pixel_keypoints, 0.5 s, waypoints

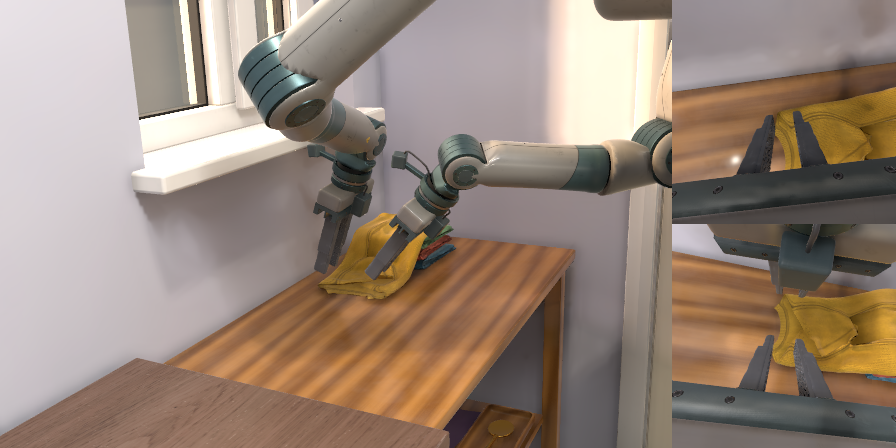R 76 77 1357, -49 68 55, 49 -31 82, 30. L -17 70 1411, -23 85 47, 49 -32 81, 28. Base. Camera 1285, -5 -96 -27

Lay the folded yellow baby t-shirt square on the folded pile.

R583524519539598514551584515 L512498520500575514489587514 B500500500
